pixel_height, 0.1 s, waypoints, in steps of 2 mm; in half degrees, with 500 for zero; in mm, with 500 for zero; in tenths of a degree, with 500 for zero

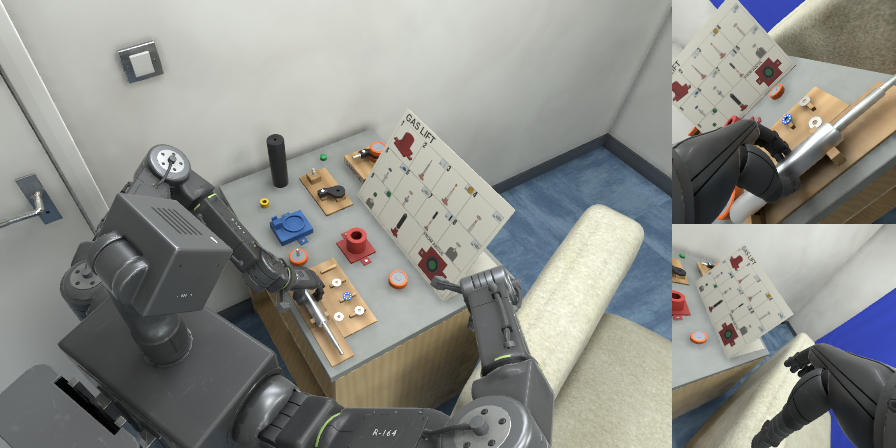R 260 819 494, 0 100 0, 56 0 83, 81, tips 13 -10 103, 18 89 104, 3 90 105, -11 90 102, -24 88 86. L -76 1091 675, 0 100 0, -87 0 -50, 22, tips 13 -23 104, 20 -57 106, 6 -57 105, -8 -33 51, -18 -33 46. Base. Camera 1865, -1 77 64, 100 1 0

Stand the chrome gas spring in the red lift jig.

R482304523500500500500 L308298389500500500485t503473488i498517495m499513494r500500500l500500500 B500500500
